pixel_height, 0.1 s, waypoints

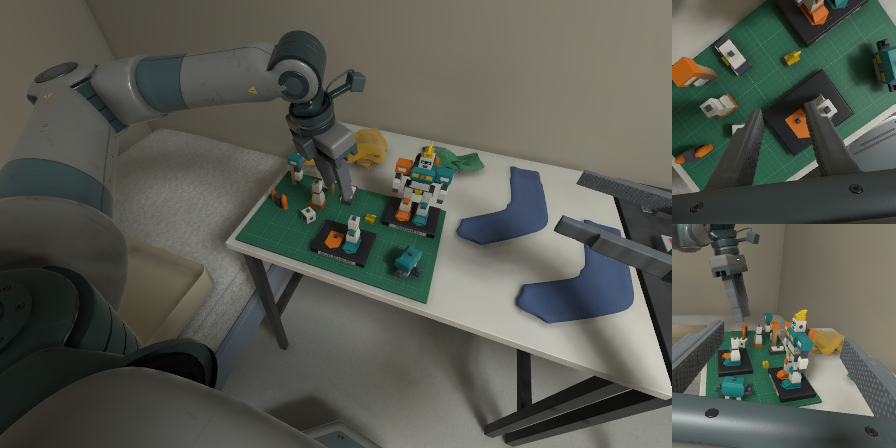R 359 312 323, -76 7 65, 65 4 76, 128. L 3 416 475, 21 96 17, 64 -1 -77, 45. Camera 573, 0 75 66, 100 0 0

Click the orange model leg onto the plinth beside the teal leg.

R579200260 L323169164504560493500
